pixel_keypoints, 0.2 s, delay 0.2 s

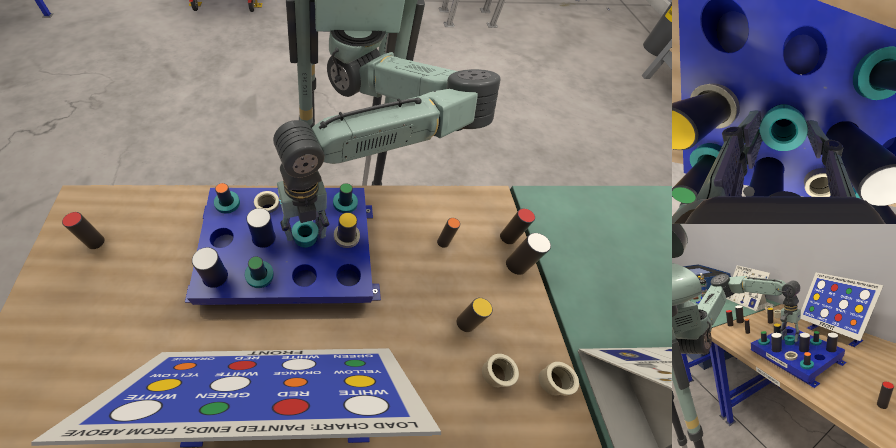R -68 12 794, -3 54 84, -96 23 -18, 57. Base. Camera 770, 3 -54 -84

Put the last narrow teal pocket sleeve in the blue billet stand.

R466465521483508517454518519 B500500500
